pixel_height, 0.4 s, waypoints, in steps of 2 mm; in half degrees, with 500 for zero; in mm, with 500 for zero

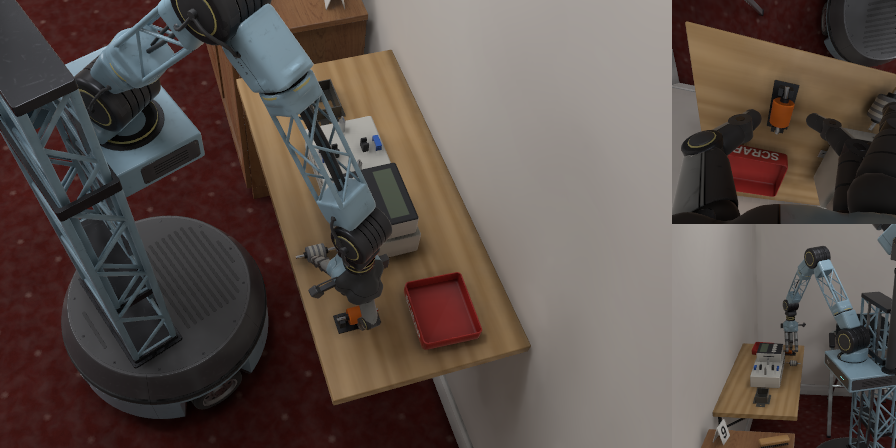R 79 1357 676, 0 100 0, -44 1 90, 62, tips 0 -44 176, 30 124 157, 0 42 178, -30 124 157. Camera 2230, 3 84 54, 100 -3 0

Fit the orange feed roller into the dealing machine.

R353304436500501500501t500500500i500500500m500500500r500500500
